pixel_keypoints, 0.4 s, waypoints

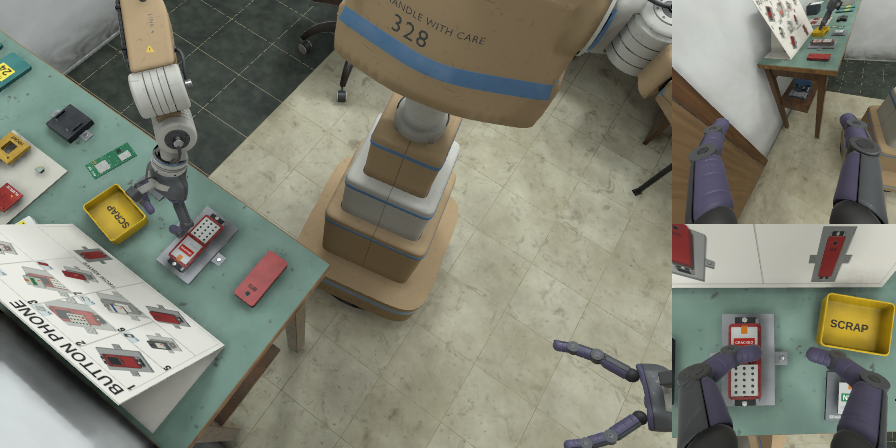R -346 -3 941, -33 67 66, -78 -59 21, 47, tips 0 -32 130, 0 32 131. L 353 257 721, -92 10 39, 14 -83 54, 126, tips 0 75 146, 0 -74 147. Base. Camera 951, 7 -41 -91

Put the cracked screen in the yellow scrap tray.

R352467492357545494333519491t500500501i500500500 L822756501724681500736828500 B500500500
